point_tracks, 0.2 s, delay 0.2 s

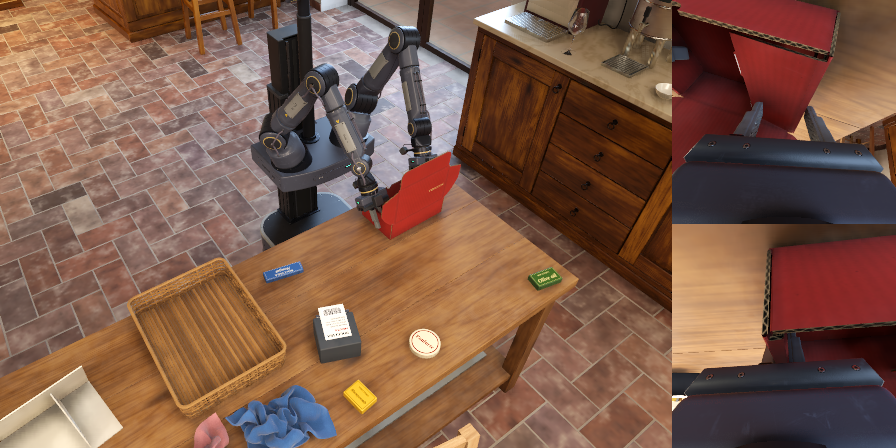R 156 -1 1889, 31 90 31, 81 -42 42, 9. L 332 -131 1944, 14 97 18, 78 -22 59, 60. Base. Camera 2112, 0 -71 -71
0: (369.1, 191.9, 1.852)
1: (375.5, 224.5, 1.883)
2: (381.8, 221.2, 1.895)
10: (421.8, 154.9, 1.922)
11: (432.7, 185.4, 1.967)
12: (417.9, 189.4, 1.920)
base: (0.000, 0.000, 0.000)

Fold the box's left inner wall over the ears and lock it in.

0: (369.0, 192.1, 1.853)
1: (376.4, 224.4, 1.884)
2: (381.6, 221.6, 1.894)
10: (415.6, 162.3, 1.925)
11: (429.1, 190.1, 1.971)
12: (419.2, 195.3, 1.950)
